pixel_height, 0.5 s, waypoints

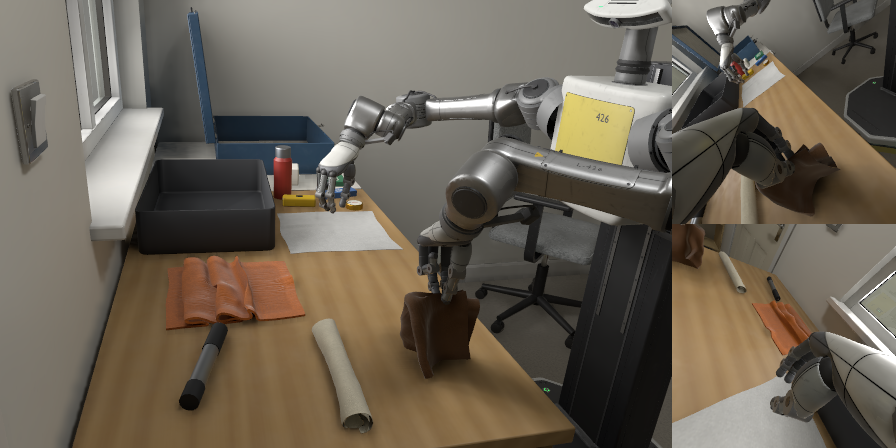R 23 438 1265, 0 100 0, -67 0 -74, 29, tips 15 28 134, 25 74 135, 7 73 135, -11 43 71. L 199 425 802, 2 100 -8, 24 -8 -97, 0, tips 17 -44 133, 26 -60 135, 7 -60 134, -11 -47 60. Base. Camera 551, 2 36 93, 100 -5 0

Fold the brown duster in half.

R336203113500500500499t500501499i501500500m500499499r500501500 L436299102491500498499t502479491i498511496m499510495r500500500
